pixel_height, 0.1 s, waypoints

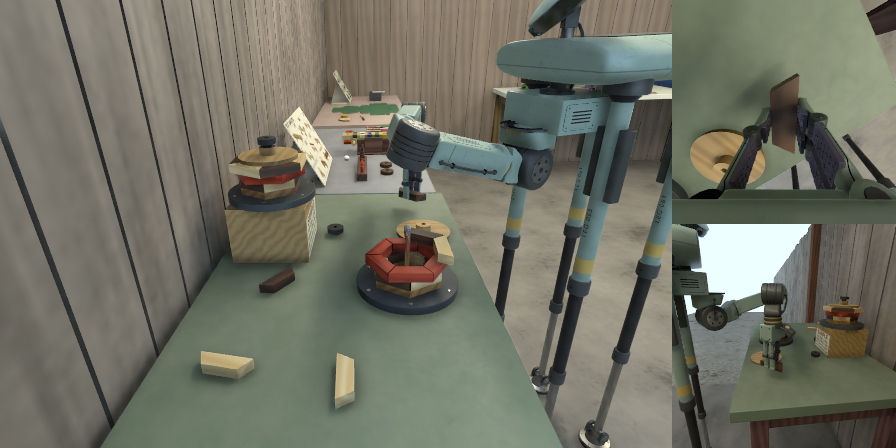R 220 464 1246, 0 100 1, 70 0 71, 29. Base. Camera 531, -2 42 91, 100 4 0

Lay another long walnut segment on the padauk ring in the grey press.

R409191073500511500492 B500500500
